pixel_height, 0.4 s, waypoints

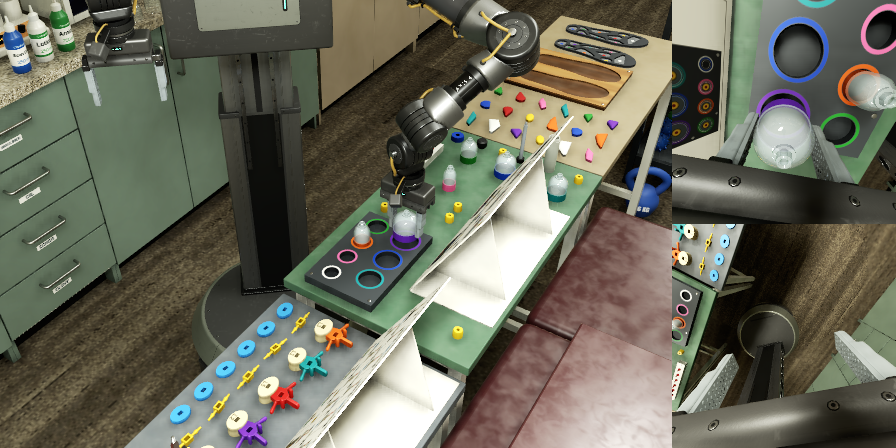R -399 693 1220, 0 100 0, -99 0 -12, 110. L 130 1063 1268, 0 100 0, -82 0 58, 57. Base. Camera 1125, -2 64 77, 100 2 0

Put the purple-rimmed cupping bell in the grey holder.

R129095432 L405233039500500500489 B500500500
